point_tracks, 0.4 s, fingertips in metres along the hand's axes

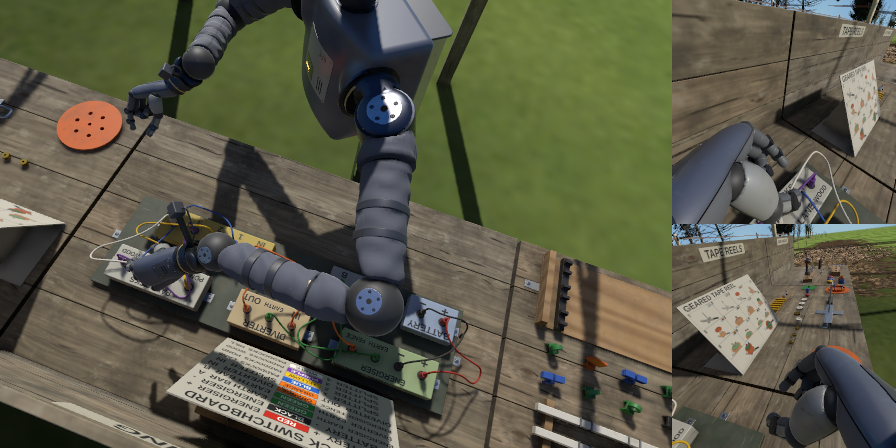R -482 -238 1002, -33 87 38, -93 -36 2, 16, tips 15 25 124, 15 69 126, 7 44 74, -10 40 66, -21 39 60. L -410 66 866, -54 -15 83, 75 -53 39, 17, tips 15 -25 124, 15 -69 125, 7 -43 73, -10 -40 66, -22 -39 60. Base. Camera 1081, 9 -43 -90
0: (147.8, 78.6, 0.956)
1: (147.2, 129.7, 1.001)
2: (133.7, 124.5, 1.002)
3 thumb: (0.015, 0.025, 0.124)
4 index: (0.015, 0.069, 0.126)
5 middle: (0.007, 0.044, 0.074)
6 ring: (-0.010, 0.040, 0.066)
7 little: (-0.021, 0.039, 0.060)
10: (153.3, 267.1, 0.767)
11: (151.7, 248.9, 0.873)
12: (135.7, 258.5, 0.859)
13 thumb: (0.015, -0.025, 0.124)
14 index: (0.015, -0.069, 0.125)
15 middle: (0.007, -0.043, 0.073)
16 ring: (-0.010, -0.040, 0.066)
17 little: (-0.022, -0.039, 0.060)
base: (0.000, 0.000, 0.000)

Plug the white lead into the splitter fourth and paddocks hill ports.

done
